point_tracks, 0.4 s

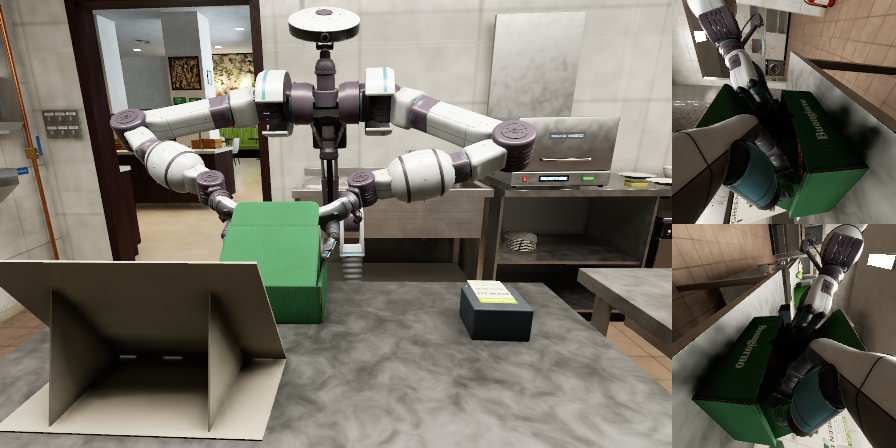R -260 72 959, -4 79 -61, 98 -9 -17, 2, tips 22 44 153, 30 66 153, 5 66 154. L -45 78 948, -3 79 -61, 100 8 6, 2, tips 20 -45 154, 29 -66 155, 6 -68 153. Base. Camera 453, -1 -96 -27
0: (243.4, 214.7, 1.033)
1: (230.8, 250.9, 0.961)
2: (238.6, 250.3, 0.958)
3: (0.022, 0.044, 0.153)
4: (0.030, 0.066, 0.153)
5: (0.005, 0.066, 0.154)
10: (319.9, 216.7, 1.021)
11: (321.7, 253.5, 0.948)
12: (313.3, 252.9, 0.947)
13: (0.020, -0.045, 0.154)
14: (0.029, -0.066, 0.155)
15: (0.006, -0.068, 0.153)
base: (0.000, 0.000, 0.000)

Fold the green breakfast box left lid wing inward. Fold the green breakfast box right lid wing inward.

0: (243.4, 214.9, 1.033)
1: (226.8, 251.5, 0.963)
2: (242.8, 250.3, 0.955)
3: (0.022, 0.032, 0.152)
4: (0.030, 0.078, 0.154)
5: (0.005, 0.079, 0.154)
10: (319.9, 217.1, 1.020)
11: (325.8, 254.2, 0.948)
12: (309.3, 253.1, 0.946)
13: (0.022, -0.034, 0.153)
14: (0.030, -0.080, 0.155)
15: (0.006, -0.080, 0.154)
